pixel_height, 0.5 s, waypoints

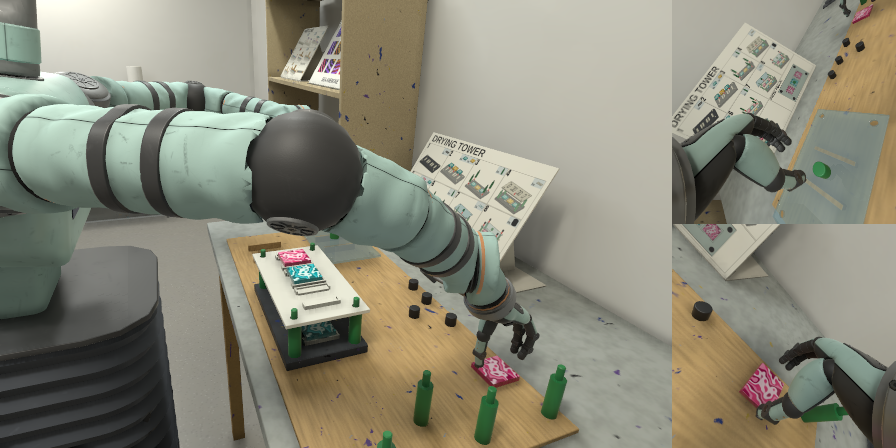R 256 406 513, 0 100 0, 93 0 37, 60, tips 13 3 105, 20 75 106, 5 76 106. L 7 318 969, 0 100 0, -99 0 10, 37, tips 13 -15 104, 20 -64 105, 5 -64 105. Base. Camera 450, 1 37 93, 100 -3 0

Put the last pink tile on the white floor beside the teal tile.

R496361029500500500501t500500500i500500500m500500500 L334198132500500500499t500500500i500500500m500500500 B500500500
